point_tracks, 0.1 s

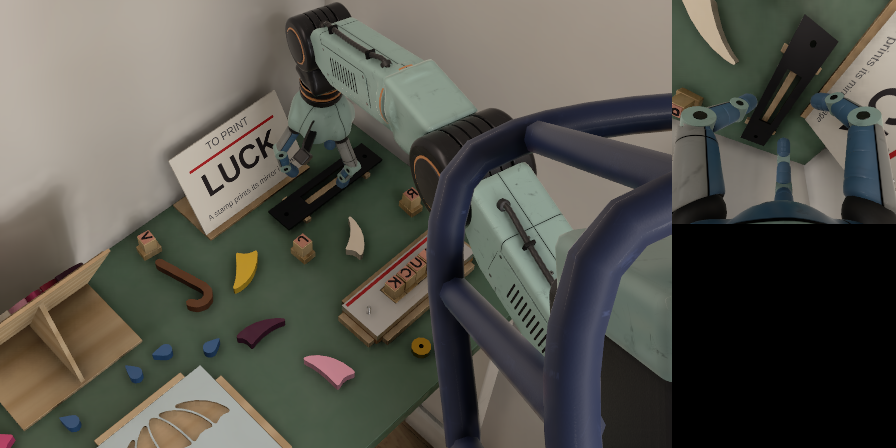R -21 -91 1431, -1 59 81, -70 -58 42, 70, tips 0 -43 147, 37 21 147, -37 21 147. Camera 1152, 1 -59 -80
0: (320.6, 106.6, 1.334)
1: (341.6, 179.1, 1.412)
2: (300.1, 145.7, 1.449)
3: (0.000, -0.043, 0.147)
4: (0.037, 0.021, 0.147)
5: (-0.037, 0.021, 0.147)

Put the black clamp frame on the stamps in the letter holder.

0: (320.7, 116.2, 1.351)
1: (341.5, 187.3, 1.429)
2: (300.4, 154.0, 1.467)
